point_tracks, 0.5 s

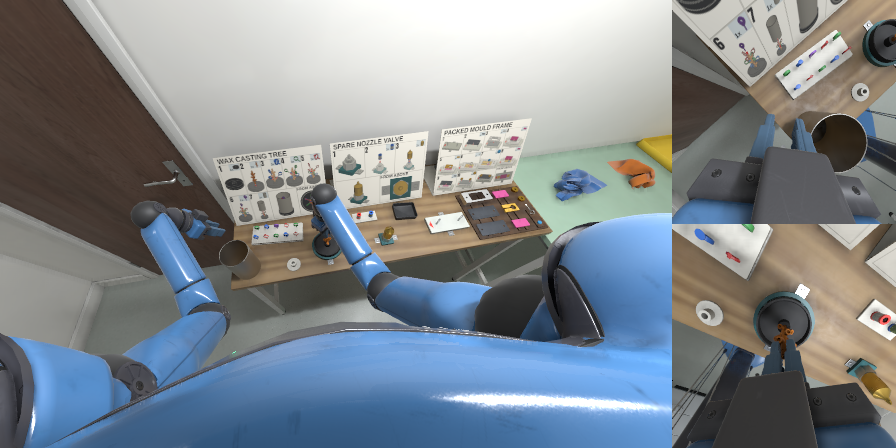R -36 32 858, 0 52 86, 64 -66 40, 9. L -420 19 792, 28 19 94, 75 57 -34, 27. Base. Camera 875, 0 -51 -86
0: (324.2, 214.1, 0.755)
1: (323.1, 233.9, 0.852)
2: (328.0, 228.8, 0.863)
10: (185.3, 221.9, 0.679)
11: (220.0, 232.3, 0.784)
12: (212.4, 224.6, 0.800)
base: (0.000, 0.000, 0.000)

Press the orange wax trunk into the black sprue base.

0: (325.0, 216.0, 0.767)
1: (324.2, 234.7, 0.865)
2: (327.6, 231.2, 0.873)
10: (185.5, 221.7, 0.680)
11: (220.1, 232.2, 0.785)
12: (212.5, 224.5, 0.801)
